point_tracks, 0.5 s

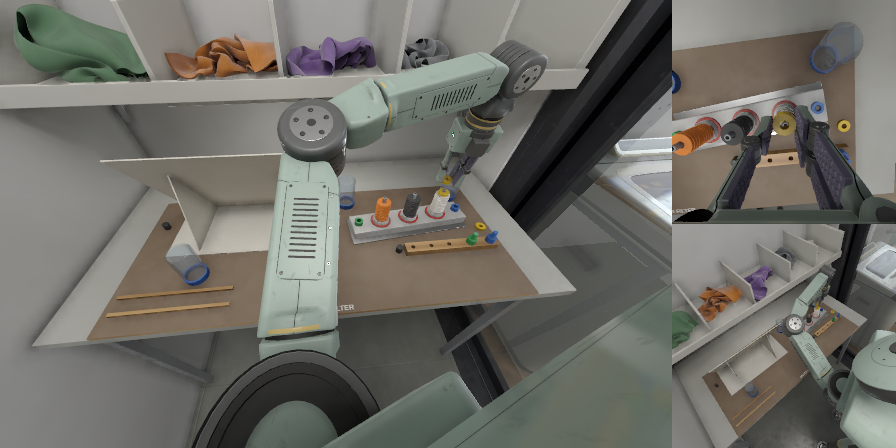R 294 -126 586, -1 55 84, 100 3 0, 26. Base. Head -24 47. Camera 1307, 0 -68 -73
0: (471.6, 134.4, 0.485)
1: (438.8, 174.5, 0.586)
2: (456.4, 174.9, 0.586)
base: (0.000, 0.000, 0.000)
head: (-0.421, 0.821)

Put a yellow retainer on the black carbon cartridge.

0: (436.8, 142.4, 0.477)
1: (412.5, 186.4, 0.567)
2: (428.9, 187.9, 0.563)
